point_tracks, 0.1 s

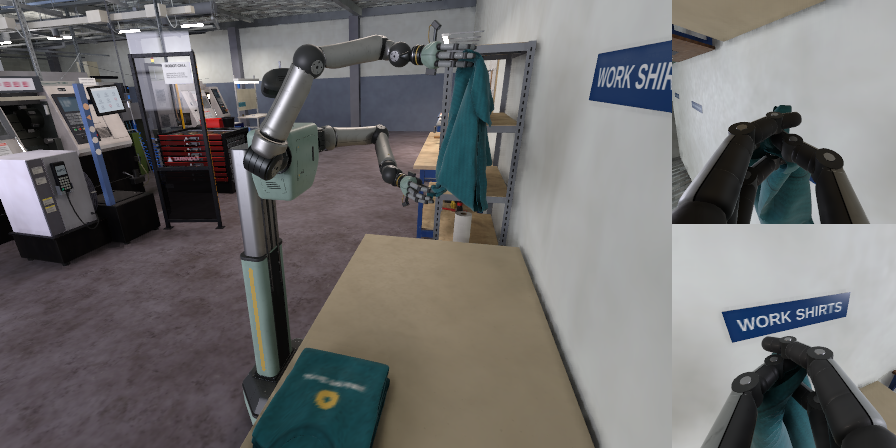R 397 -497 1053, 80 27 -54, -61 31 -73, 0, tips 0 8 140, 23 -14 139, 0 20 152, -23 -13 139. L 355 -103 1327, 54 44 -72, 84 -22 49, 0, tips 0 -6 138, 23 9 139, 0 -19 150, -23 9 140. Base. Camera 822, -3 -93 -36
0: (430.9, 54.4, 1.118)
1: (470.2, 55.2, 1.061)
2: (467.9, 54.9, 1.046)
3: (0.000, 0.008, 0.140)
4: (0.023, -0.014, 0.139)
5: (0.000, 0.020, 0.152)
6: (-0.023, -0.013, 0.139)
10: (408.3, 183.5, 1.413)
11: (432.2, 194.8, 1.332)
12: (428.4, 195.8, 1.322)
13: (0.000, -0.006, 0.138)
14: (0.023, 0.009, 0.139)
15: (0.000, -0.019, 0.150)
16: (-0.023, 0.009, 0.140)
base: (0.000, 0.000, 0.000)

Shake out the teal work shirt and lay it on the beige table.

0: (430.8, 54.3, 1.117)
1: (470.2, 55.1, 1.059)
2: (467.9, 54.8, 1.044)
3: (0.000, 0.025, 0.126)
4: (0.023, -0.013, 0.139)
5: (0.000, -0.016, 0.137)
6: (-0.023, -0.014, 0.139)
10: (408.3, 183.5, 1.413)
11: (432.2, 194.7, 1.332)
12: (428.4, 195.7, 1.322)
13: (0.000, -0.021, 0.127)
15: (0.000, 0.012, 0.137)
16: (-0.023, 0.010, 0.139)
